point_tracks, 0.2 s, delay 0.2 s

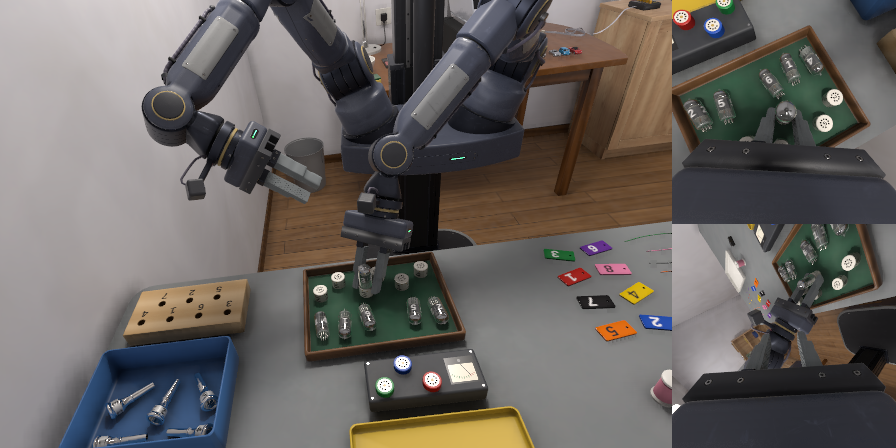R -45 -56 620, 87 43 24, -43 41 80, 38. L 54 104 687, -16 98 13, -88 -20 43, 24. Camera 537, -11 -78 -61
0: (235.4, 150.7, 0.591)
1: (313.2, 178.0, 0.597)
2: (299.6, 195.7, 0.643)
10: (378.3, 215.1, 0.671)
11: (354.7, 279.2, 0.696)
12: (377.8, 286.1, 0.677)

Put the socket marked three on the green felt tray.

0: (235.4, 150.6, 0.591)
1: (313.3, 177.9, 0.597)
2: (299.6, 195.6, 0.643)
10: (378.3, 220.1, 0.678)
11: (357.3, 284.2, 0.701)
12: (375.3, 289.5, 0.686)
